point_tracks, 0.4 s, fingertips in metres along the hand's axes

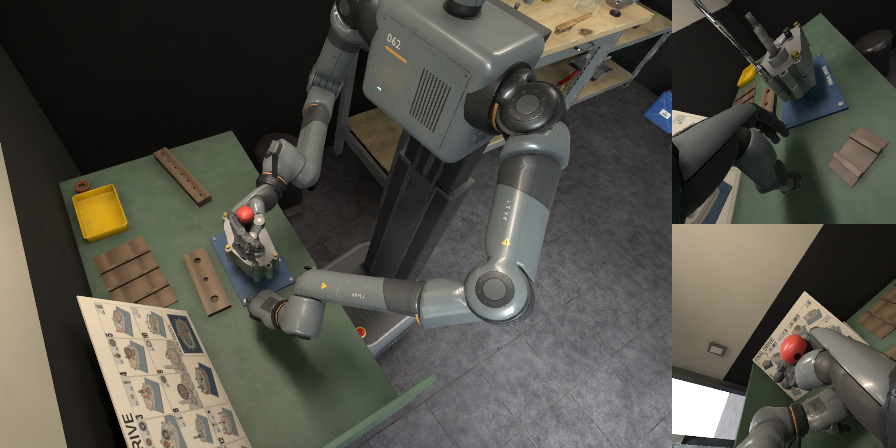R -154 41 774, 32 80 -50, -94 35 -4, 0, tips 16 65 113, 23 43 120, 6 42 119, -15 69 120. L -153 221 961, -10 57 82, 78 55 -28, 58, tips 16 -9 124, 27 -84 125, 6 -84 125, -13 -40 67. Base. Camera 1807, 10 -57 -82
0: (242.0, 196.3, 0.834)
1: (259.9, 242.6, 0.775)
2: (250.1, 246.3, 0.774)
3 thumb: (0.016, 0.065, 0.113)
4 index: (0.023, 0.043, 0.120)
5 middle: (0.006, 0.042, 0.119)
6 ring: (-0.015, 0.069, 0.120)
10: (269.4, 294.3, 0.863)
11: (283.1, 325.7, 0.950)
12: (259.1, 305.5, 0.973)
13 thumb: (0.016, -0.009, 0.124)
14 index: (0.027, -0.084, 0.125)
15 middle: (0.006, -0.084, 0.125)
16 ring: (-0.013, -0.040, 0.067)
base: (0.000, 0.000, 0.000)

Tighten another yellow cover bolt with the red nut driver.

0: (242.7, 196.4, 0.836)
1: (259.7, 242.4, 0.775)
2: (249.9, 246.0, 0.774)
3 thumb: (0.019, 0.065, 0.114)
4 index: (0.023, 0.038, 0.117)
5 middle: (0.006, 0.046, 0.122)
6 ring: (-0.015, 0.066, 0.120)
10: (269.5, 294.1, 0.863)
11: (283.2, 325.6, 0.950)
12: (259.0, 305.3, 0.973)
13 thumb: (0.017, -0.009, 0.123)
base: (0.000, 0.000, -0.001)
